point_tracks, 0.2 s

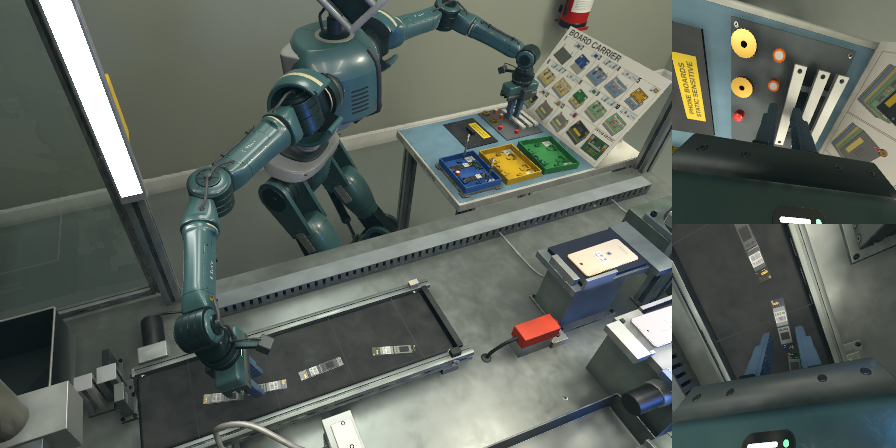R -153 304 929, 34 63 70, 19 68 -70, 32. L 610 -377 1666, 2 73 69, 94 -25 24, 20. Base. Camera 894, -1 -72 -69
0: (224.4, 353.3, 0.845)
1: (254.3, 368.6, 0.948)
2: (256.4, 393.2, 0.911)
10: (520.3, 81.5, 1.584)
11: (516.6, 112.6, 1.671)
12: (506.8, 114.8, 1.662)
base: (0.000, 0.000, 0.000)

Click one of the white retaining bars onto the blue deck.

0: (224.4, 353.2, 0.845)
1: (254.3, 368.6, 0.947)
2: (256.4, 393.2, 0.911)
10: (521.8, 81.1, 1.585)
11: (518.1, 112.3, 1.672)
12: (508.3, 114.5, 1.663)
